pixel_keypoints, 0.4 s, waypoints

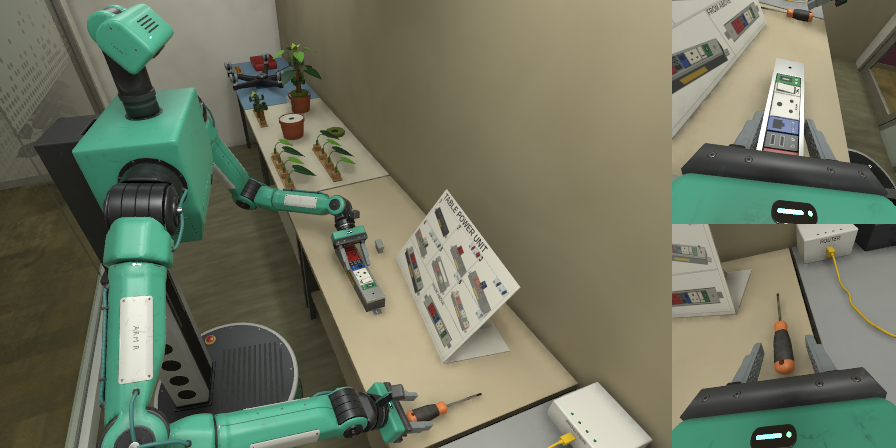R 188 424 876, 81 25 53, 32 57 -76, 60. L 71 133 1259, 29 92 -28, -94 22 -25, 58. Base. Camera 942, -4 -78 -62

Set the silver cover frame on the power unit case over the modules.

R542778498573753500590802500 L510511507510565508530558505 B500501500
